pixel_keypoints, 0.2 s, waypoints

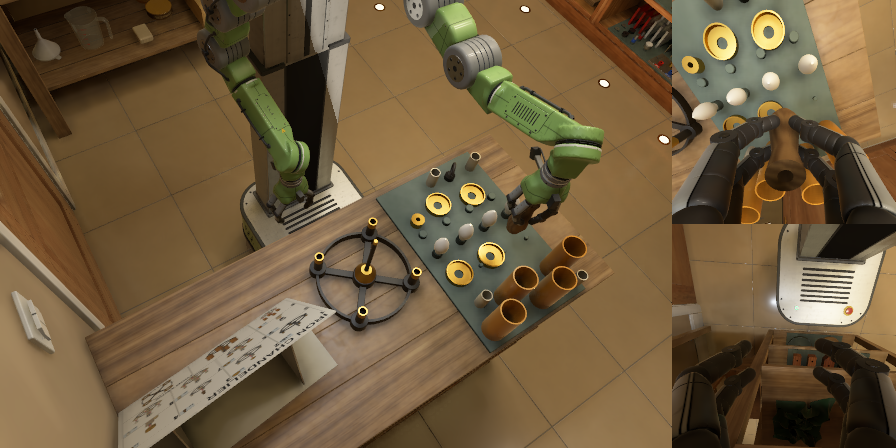R -131 -47 1527, -8 48 87, 80 -50 35, 70, tips 18 -43 147, 18 43 147, -18 43 147, -18 -43 147. L 424 -23 1186, -8 48 87, 99 -7 13, 9, tips 19 12 146, 18 -12 146, -18 -12 146, -18 14 147. Base. Camera 2029, 8 -47 -88

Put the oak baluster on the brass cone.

R454441500440487499468462501t500500500i500500500m500500500r500500500 L695438468676481471668484471t500497498i500507498m500506498r500493497 B501499500
